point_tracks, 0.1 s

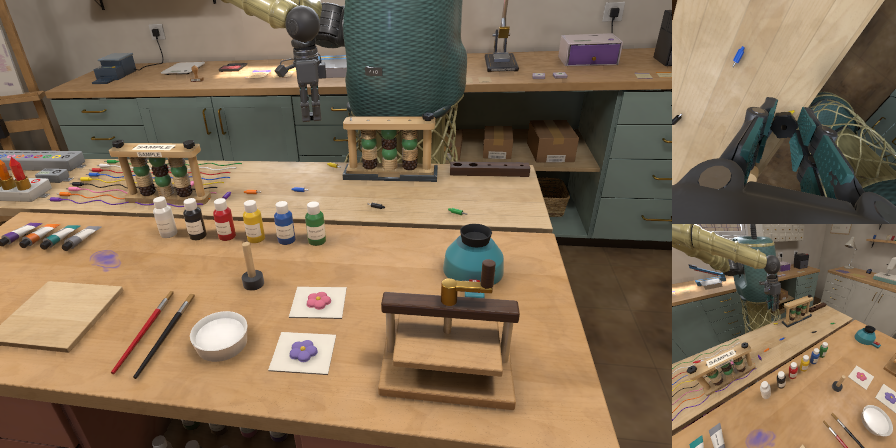R -68 -309 1397, 7 85 51, -6 -51 86, 28. Base. Camera 1467, -7 -86 -51
0: (306.1, 67.5, 1.336)
1: (310.4, 114.2, 1.377)
2: (310.1, 108.7, 1.418)
base: (0.000, 0.000, 0.000)

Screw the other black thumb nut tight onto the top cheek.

0: (318.0, 63.2, 1.322)
1: (322.4, 108.9, 1.374)
2: (321.1, 106.7, 1.392)
